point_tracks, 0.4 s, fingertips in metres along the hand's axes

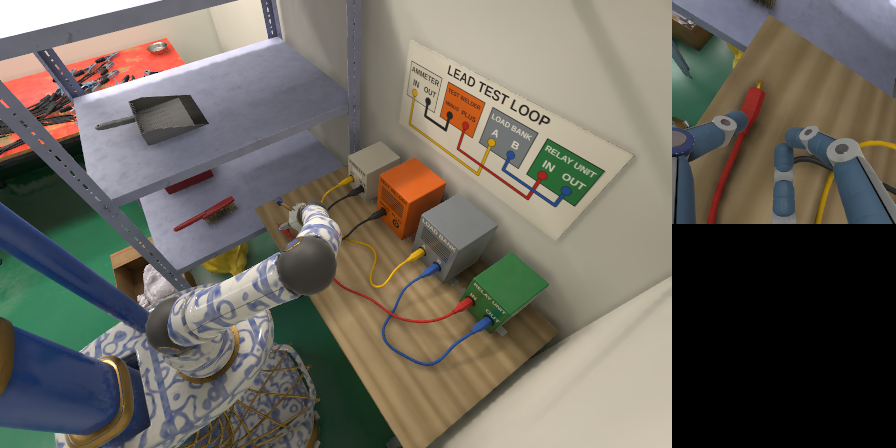R -134 -15 1065, -31 4 95, 84 -45 29, 27, tips 0 -45 146, 9 5 147, -8 5 147. Base. Camera 1708, -5 -61 -79
0: (303.0, 216.3, 0.951)
1: (289.6, 221.6, 1.058)
2: (301.6, 215.5, 1.072)
3 thumb: (0.000, -0.045, 0.146)
4 index: (0.009, 0.005, 0.147)
5 middle: (-0.008, 0.005, 0.147)
base: (0.000, 0.000, 0.000)

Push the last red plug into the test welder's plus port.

0: (299.0, 221.5, 0.990)
1: (286.8, 226.5, 1.096)
2: (292.6, 222.7, 1.105)
3 thumb: (0.000, -0.038, 0.147)
4 index: (0.004, 0.002, 0.147)
5 middle: (-0.004, 0.002, 0.147)
